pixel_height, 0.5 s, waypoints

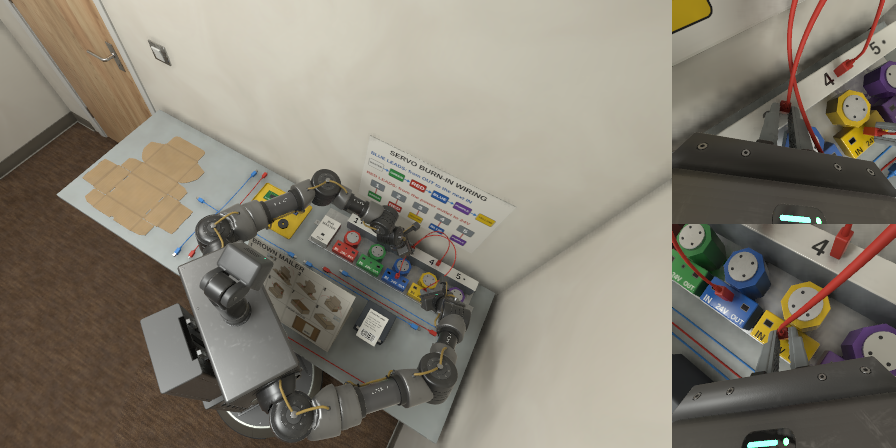R 433 1335 440, -13 81 57, 97 -1 24, 14. L 384 1304 612, 57 81 15, 24 1 -97, 14. Base. Camera 1404, 6 88 48, 100 -6 0

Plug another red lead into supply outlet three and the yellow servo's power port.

R424291063498500500486 L409247094499501503486
